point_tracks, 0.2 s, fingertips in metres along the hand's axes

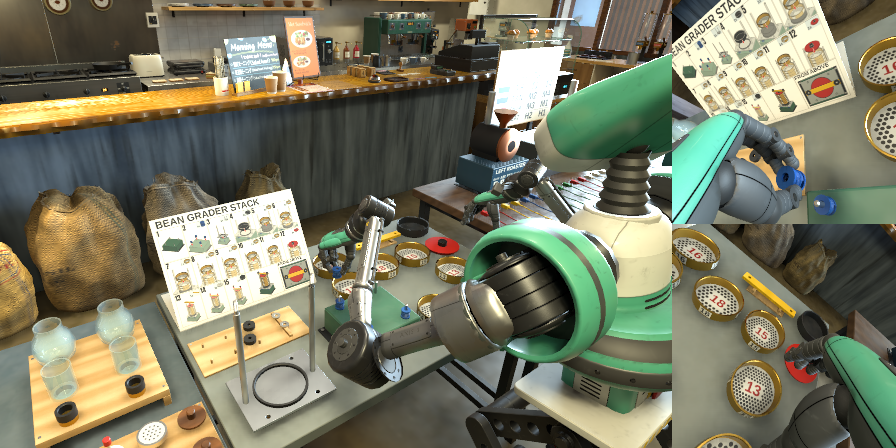R 408 13 1245, -1 89 45, -56 -38 73, 96, tips 15 -12 123, 21 106 124, 4 106 125, -13 107 122, -28 104 102. L 5 112 1119, -2 89 45, 84 27 -48, 15, tips 15 -32 124, 25 -59 125, 6 -63 125, -10 -43 56, -22 -42 51. Base. Camera 790, 1 -89 -45
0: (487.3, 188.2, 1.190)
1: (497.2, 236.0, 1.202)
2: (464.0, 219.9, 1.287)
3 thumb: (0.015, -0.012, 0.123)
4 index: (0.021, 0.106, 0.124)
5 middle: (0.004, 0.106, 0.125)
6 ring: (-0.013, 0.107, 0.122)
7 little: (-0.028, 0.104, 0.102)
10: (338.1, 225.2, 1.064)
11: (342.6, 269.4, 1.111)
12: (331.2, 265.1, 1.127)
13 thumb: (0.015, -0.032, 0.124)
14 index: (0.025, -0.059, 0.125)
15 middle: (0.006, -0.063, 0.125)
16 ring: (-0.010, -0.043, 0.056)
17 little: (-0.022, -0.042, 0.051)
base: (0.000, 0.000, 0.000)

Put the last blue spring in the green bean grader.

0: (487.4, 188.1, 1.190)
1: (497.2, 236.0, 1.202)
2: (464.0, 219.8, 1.287)
10: (358.3, 223.2, 1.092)
11: (359.9, 265.6, 1.141)
12: (352.9, 263.5, 1.150)
13 thumb: (0.016, -0.046, 0.119)
14 index: (0.022, -0.051, 0.123)
15 middle: (0.006, -0.054, 0.122)
16 ring: (-0.010, -0.044, 0.056)
